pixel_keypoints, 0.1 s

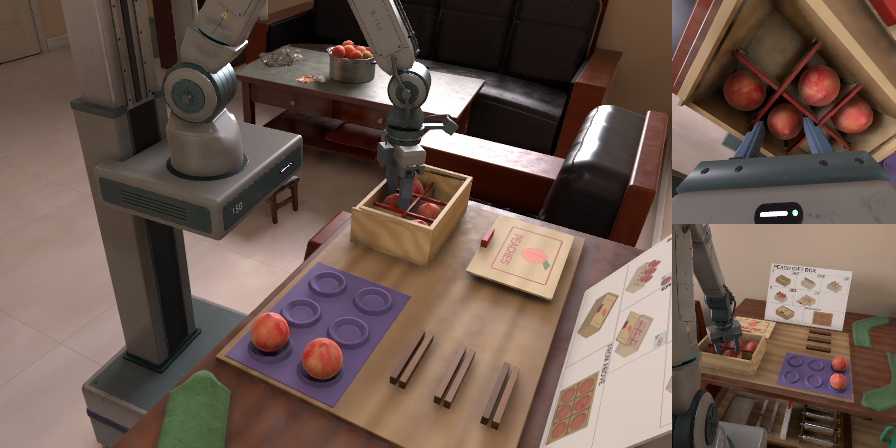R 120 -55 1115, -4 84 54, 27 53 -80, 56. Camera 1401, 4 -84 -54

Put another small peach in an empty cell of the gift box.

R567367495
